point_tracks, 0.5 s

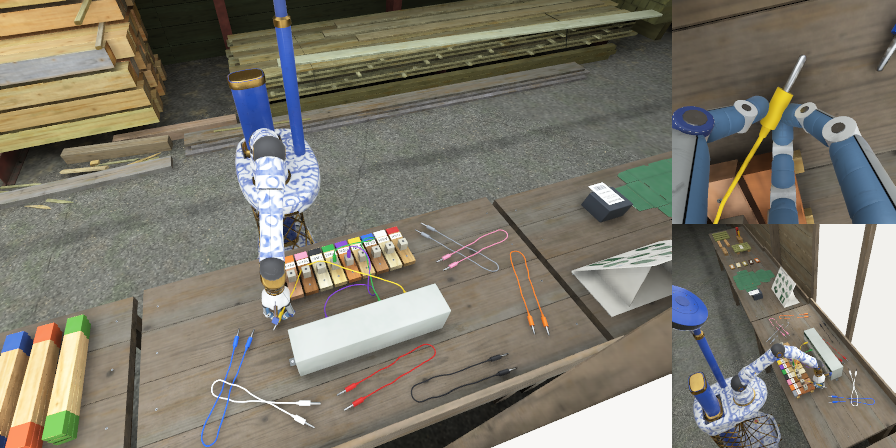R -194 299 1142, -6 70 71, -92 -31 24, 6, tips 0 -22 146, 5 2 147, -5 2 147. Base. Camera 1092, -3 -64 -77
0: (274.5, 292.5, 1.057)
1: (280.4, 314.1, 1.139)
2: (273.5, 311.2, 1.145)
3: (0.000, -0.022, 0.146)
4: (0.005, 0.002, 0.147)
5: (-0.005, 0.002, 0.147)
base: (0.000, 0.000, 0.000)

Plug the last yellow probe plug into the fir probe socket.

0: (289.7, 265.7, 0.990)
1: (291.0, 290.2, 1.074)
2: (279.5, 287.2, 1.072)
3: (0.000, -0.004, 0.137)
4: (-0.020, -0.012, 0.127)
5: (0.020, -0.011, 0.127)
